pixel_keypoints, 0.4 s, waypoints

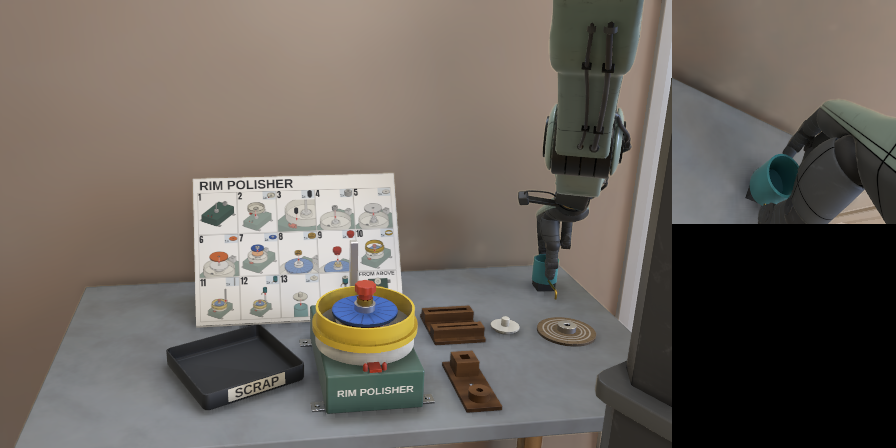R 439 80 1528, -1 94 34, 11 -33 94, 42, tips 19 14 149, 19 98 150, 8 52 89, -14 49 80. Base. Camera 643, 1 -94 -34

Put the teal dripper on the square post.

R714474500710564503706549497t500507500i500495500m500500499r500500500 B500500500
